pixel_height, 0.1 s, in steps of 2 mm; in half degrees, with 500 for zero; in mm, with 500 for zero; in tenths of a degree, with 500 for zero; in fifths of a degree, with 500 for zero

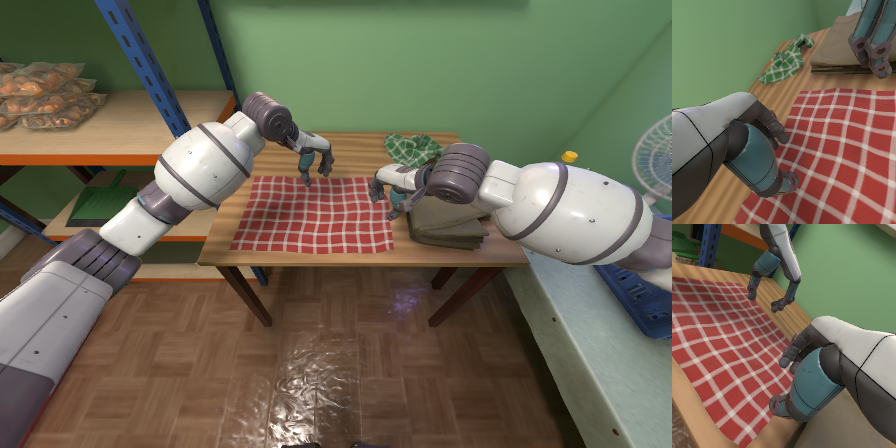R 132 483 447, -5 99 11, -45 -12 88, 48, tips 21 24 153, 30 93 155, 6 93 155. L -61 492 581, -2 100 -1, -67 -2 -74, 48, tips 21 -24 153, 30 -93 155, 6 -92 155. Base. Head 0 52. Camera 1384, 0 78 62, 100 0 0

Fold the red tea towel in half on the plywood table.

R382200453498491499501t500500500i500500500m500501500 L307179448501508499501t500500500i500500500m500500500 B500500500
